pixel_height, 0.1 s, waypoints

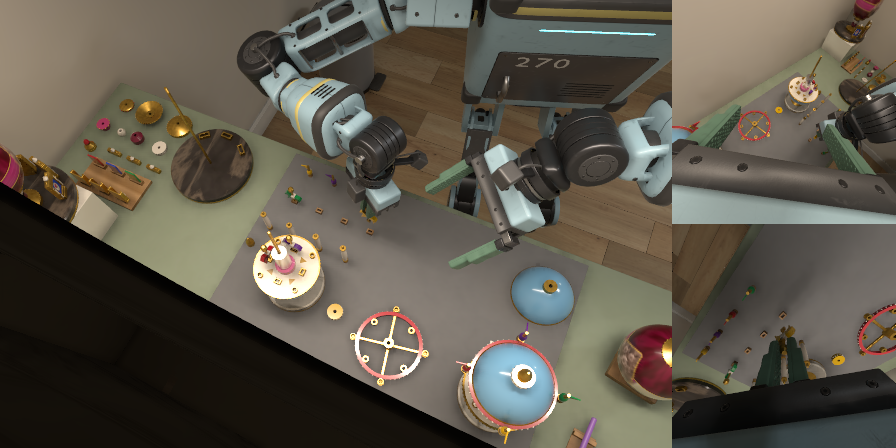R -23 920 448, -11 99 -6, 50 0 -86, 10. L 94 685 304, -75 64 -16, -20 1 98, 110. Base. Camera 1051, -9 91 41, 100 9 0

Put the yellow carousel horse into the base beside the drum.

R366188209500532500498 L446222366 B500500500
